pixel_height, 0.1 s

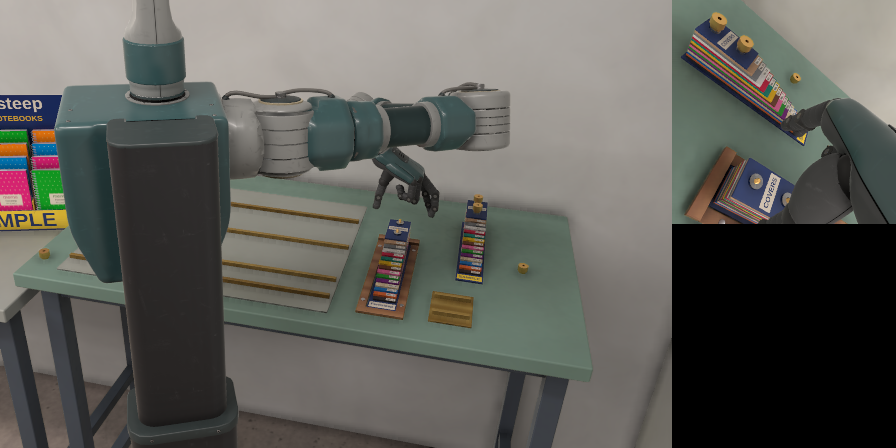R 171 665 1308, 2 100 -2, 98 -3 -20, 96, tips 15 -10 123, 24 102 125, 6 105 125, -10 41 66, -21 39 60. Base. Camera 768, 2 48 88, 100 -4 0

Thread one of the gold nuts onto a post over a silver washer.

R416205110500492500477t500517501i500490500m500488500r500500500l500500500 B500500500
